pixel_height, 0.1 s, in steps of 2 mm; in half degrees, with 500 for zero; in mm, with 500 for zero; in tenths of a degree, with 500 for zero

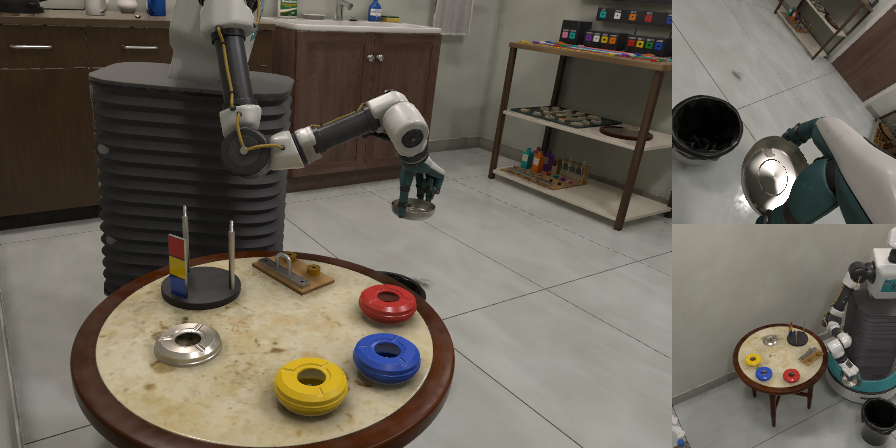R 199 438 1204, 1 100 1, 57 -1 82, 91, tips 14 -5 124, 24 101 126, 6 100 126, -10 43 56, -22 42 51. Base. Camera 1030, 2 38 93, 100 -6 0

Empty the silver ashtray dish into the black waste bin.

R412204296500500500485t501523502i498485503m501490500r500500500l501499501 B500500436
